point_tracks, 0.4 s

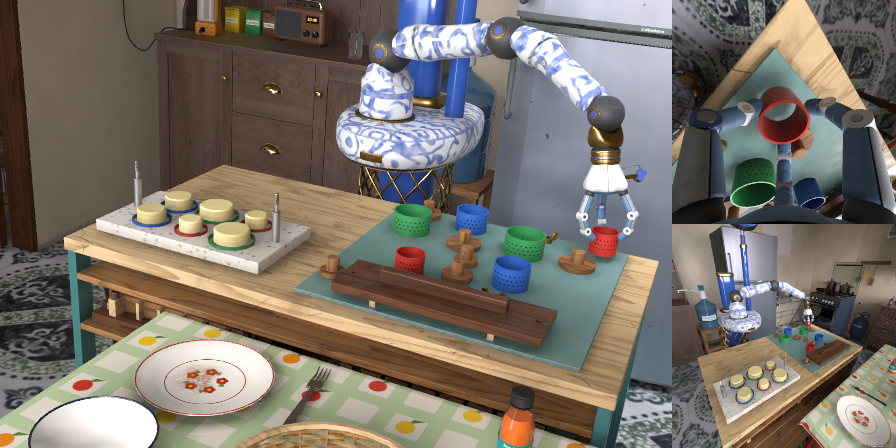R 568 20 1729, 5 98 19, -17 20 -97, 52, tips 0 -35 146, 30 17 146, -28 17 146. Base. Camera 698, 6 -92 -38
0: (604.4, 176.0, 1.706)
1: (601.4, 228.7, 1.764)
2: (606.4, 235.9, 1.694)
3: (0.000, -0.035, 0.146)
4: (0.030, 0.017, 0.146)
5: (-0.028, 0.017, 0.146)
base: (0.000, 0.000, 0.000)

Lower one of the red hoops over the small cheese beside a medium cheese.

0: (573.5, 154.9, 1.687)
1: (571.7, 209.6, 1.737)
2: (572.8, 214.7, 1.683)
3: (0.000, -0.017, 0.140)
4: (0.009, 0.005, 0.138)
5: (-0.009, 0.005, 0.138)
